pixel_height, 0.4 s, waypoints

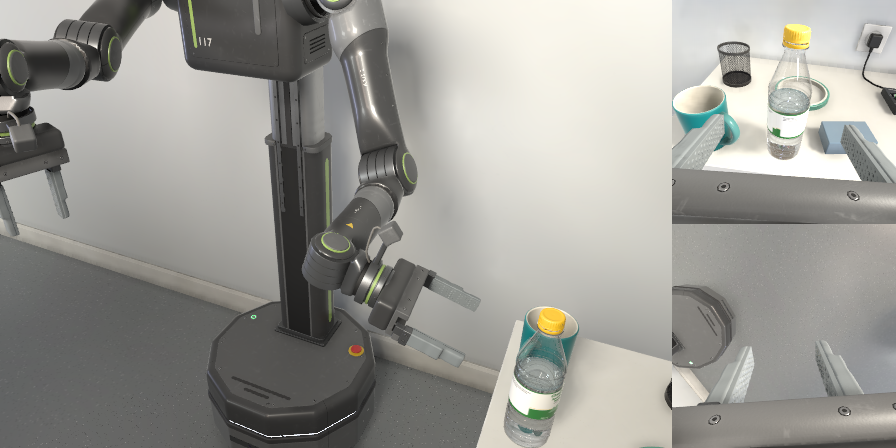R -423 386 683, 0 100 0, -71 0 -70, 57. L 169 518 595, 88 31 -35, -37 0 -93, 110. Camera 673, -1 51 86, 100 1 0

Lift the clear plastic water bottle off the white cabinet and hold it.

R036216288 L478343137
